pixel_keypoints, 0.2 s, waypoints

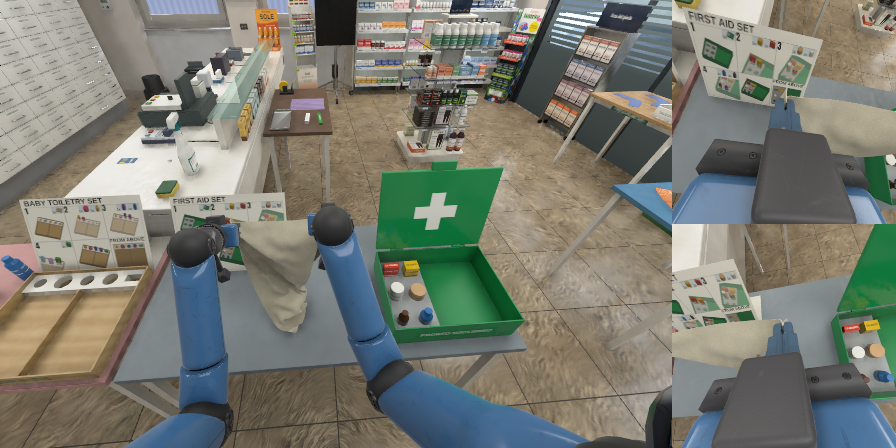R -23 -7 716, -7 -5 100, 100 -6 7, 3. L -279 14 718, -6 -14 99, 100 -5 6, 2. Base. Camera 1649, 0 -73 -68

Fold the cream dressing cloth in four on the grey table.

R489469463481471469493470469 L368490453390481461385482462 B500500500
